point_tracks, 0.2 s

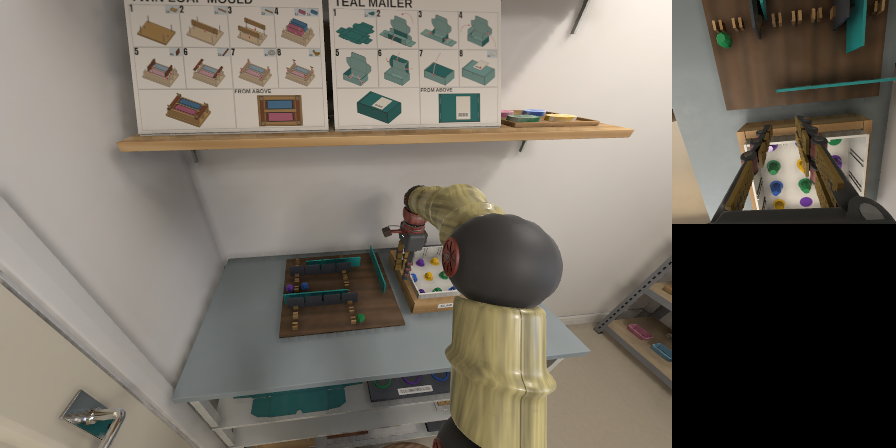R 237 161 818, 0 83 55, -5 -55 83, 37. Base. Camera 707, 0 -83 -56
0: (408.5, 241.9, 0.751)
1: (404.9, 274.8, 0.794)
2: (400.1, 263.1, 0.842)
base: (0.000, 0.000, 0.000)

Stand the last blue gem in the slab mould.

0: (388.4, 242.2, 0.756)
1: (385.3, 274.9, 0.798)
2: (382.2, 263.3, 0.846)
